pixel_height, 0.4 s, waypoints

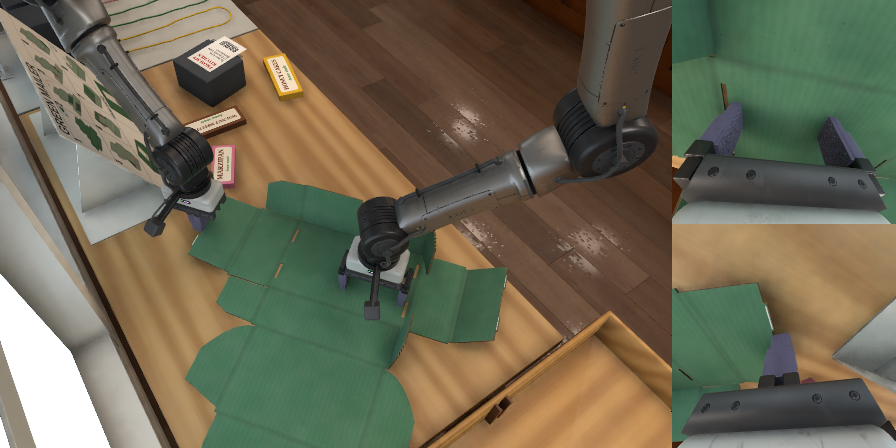R -238 830 623, -1 100 0, -95 -1 32, 0. L 84 843 492, 0 100 0, -95 0 32, 93. Base. Camera 858, 2 80 60, 100 -2 0

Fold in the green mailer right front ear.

R213210070499499499501 L373287006499500500501 B500500500
